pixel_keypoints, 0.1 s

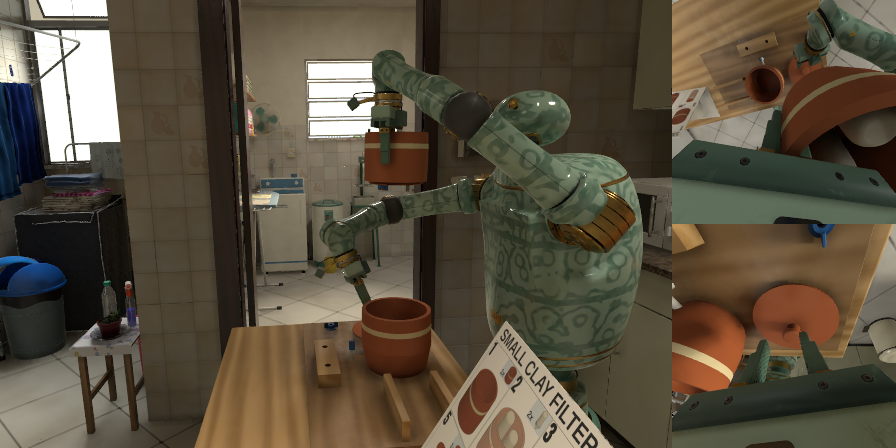R 87 220 1273, 42 91 -1, -10 6 99, 42. L 123 -158 1128, 0 99 13, 41 -12 91, 10. Base. Camera 540, -2 -98 -18

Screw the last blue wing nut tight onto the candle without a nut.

R502553506512619519508612517 L550324496551399496548399504 B500500500
